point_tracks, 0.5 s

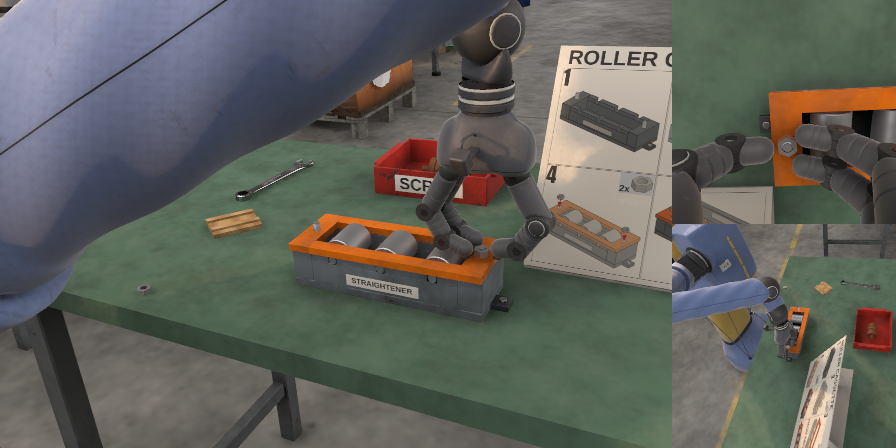R 178 34 808, 8 90 42, -82 -18 54, 17, tips 0 -20 158, 15 19 160, -15 19 161. Base. Camera 1306, -8 -90 -42
0: (484.6, 157.0, 0.758)
1: (498.0, 254.8, 0.798)
2: (469.2, 248.6, 0.818)
3: (0.000, -0.020, 0.158)
4: (0.015, 0.019, 0.160)
5: (-0.015, 0.019, 0.161)
base: (0.000, 0.000, 0.000)

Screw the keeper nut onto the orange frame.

0: (484.4, 156.4, 0.760)
1: (496.5, 247.5, 0.816)
2: (469.6, 254.3, 0.805)
3: (0.000, -0.021, 0.158)
